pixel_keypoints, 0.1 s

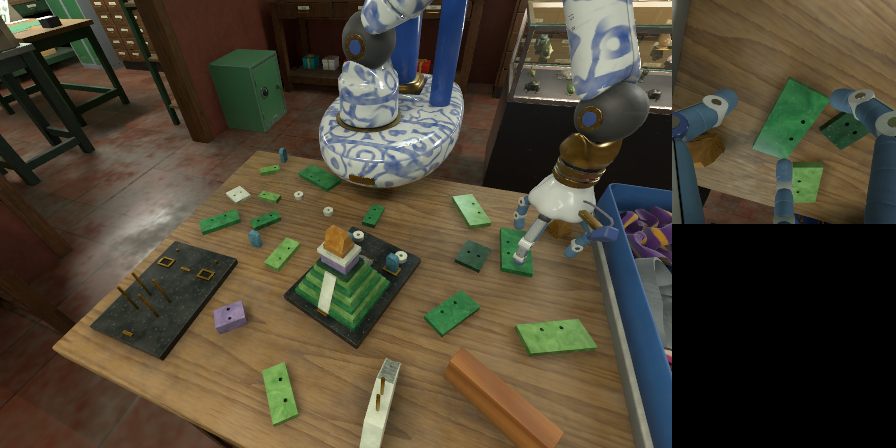R 371 36 587, 6 72 69, -92 -22 31, 92, tips 0 -54 147, 47 27 147, -47 27 147. Base. Camera 1318, -7 -72 -69

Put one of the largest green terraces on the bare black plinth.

R707438544718524539650505536t500500500i500500500m500500500 B500500500
